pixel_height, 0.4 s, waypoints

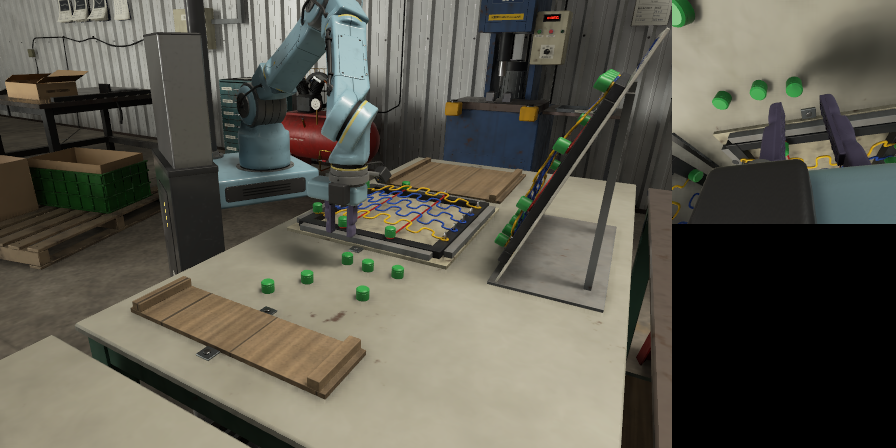R 23 307 776, 0 100 0, -85 0 53, 32. Base. Camera 375, 0 36 93, 100 0 0

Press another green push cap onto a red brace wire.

R274260051500500500500 B500500500
